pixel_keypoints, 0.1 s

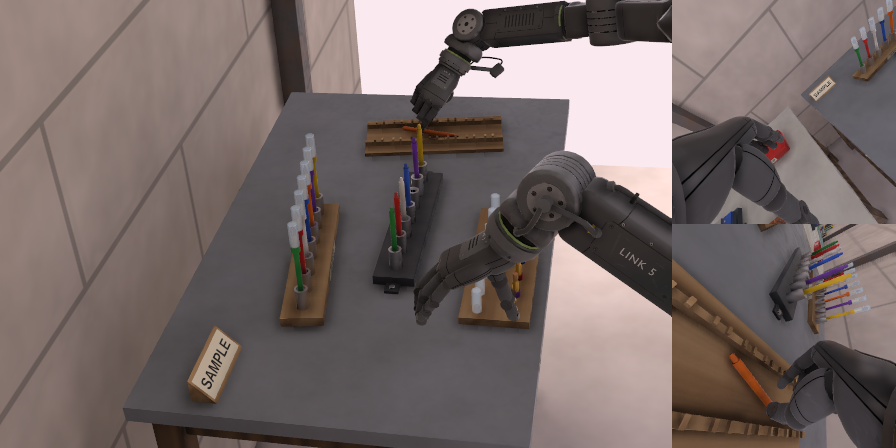R 180 -202 2223, -30 65 70, -48 53 -70, 9, tips 12 24 104, 13 55 106, 5 36 62, -8 34 56, -18 33 50. L 152 98 1283, 9 82 56, 97 5 -23, 81, tips 13 10 103, 18 -89 104, 3 -90 105, -11 -90 102, -24 -88 86. Base. Camera 1929, -9 -82 -56

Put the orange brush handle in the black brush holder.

R611280501592341502585353500t500499500i500501500m500500500r500500500l500500499 L628497500 B500500500
